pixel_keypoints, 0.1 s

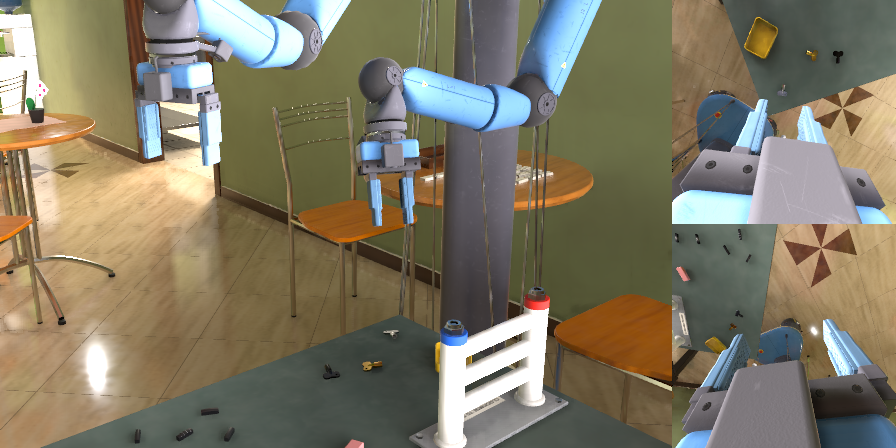R -217 -101 1068, 1 95 32, -88 -14 46, 94. L 91 -11 1233, 7 100 -3, -99 7 -15, 40. Camera 580, -2 -95 -31

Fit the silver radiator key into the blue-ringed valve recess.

R338265501 L549383501
